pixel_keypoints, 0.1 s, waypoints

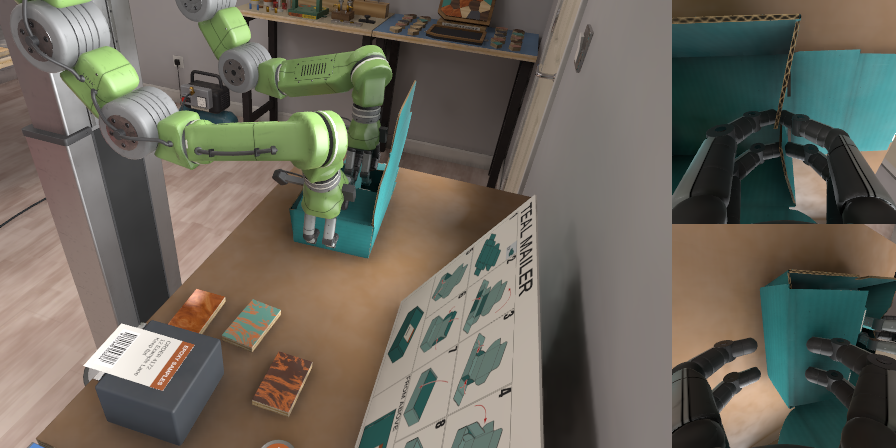R -10 -7 908, 8 45 89, 27 -87 42, 49, tips 18 -34 134, 18 31 132, -18 31 132, -18 -35 134. L 59 -102 1103, -3 82 57, 33 -53 78, 0, tips 19 0 142, 18 -14 144, -18 -7 135, -18 8 135. Base. Camera 593, 6 -81 -58

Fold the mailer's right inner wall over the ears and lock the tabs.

R493436524494514515503466521t500500500i500506502m500506502r500500500 L528362502525432502522438502t500486491i500516494m500510495r500488494 B501500500
